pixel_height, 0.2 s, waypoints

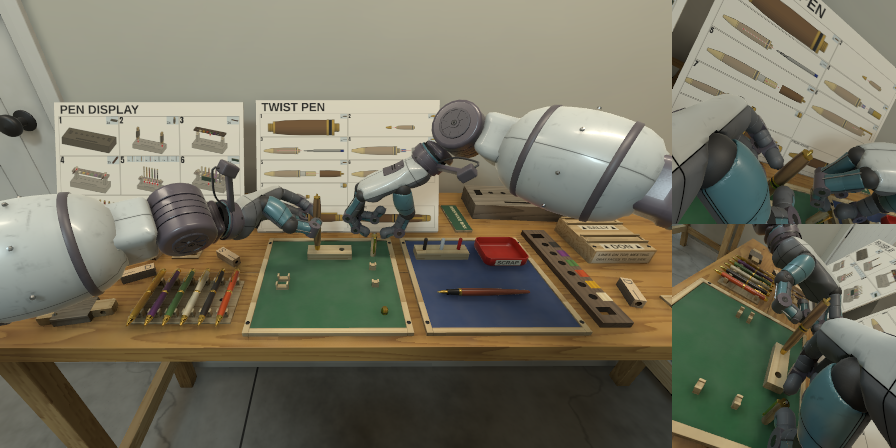R 77 372 544, -9 100 0, -99 -9 12, 7, tips 24 39 133, 26 78 135, 9 54 93. L -31 336 540, 90 42 8, 13 -10 -99, 11, tips 24 -36 133, 26 -81 135, 9 -54 93. Base. Head 0 32. Camera 419, 0 53 84, 100 0 0

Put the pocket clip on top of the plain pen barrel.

R373235047500500500499t500501500i500500500m499500500 L319220083500500500499t500501499i500502500m500500500 B500500500 E500500
